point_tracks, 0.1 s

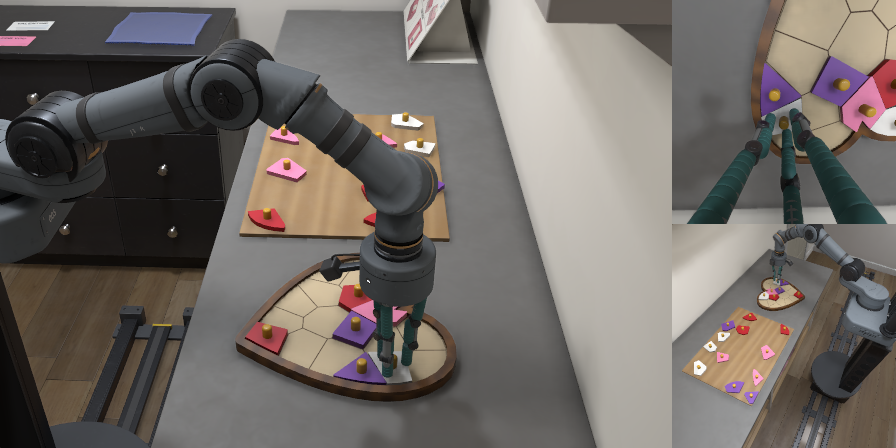R 82 195 1111, 0 83 56, -62 -44 65, 27. Base. Camera 1622, 0 -83 -56
0: (394.7, 293.1, 1.044)
1: (402.2, 366.1, 1.096)
2: (380.8, 348.2, 1.127)
base: (0.000, 0.000, 0.000)

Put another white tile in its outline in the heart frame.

0: (394.9, 288.1, 1.040)
1: (402.4, 361.6, 1.093)
2: (380.9, 343.7, 1.123)
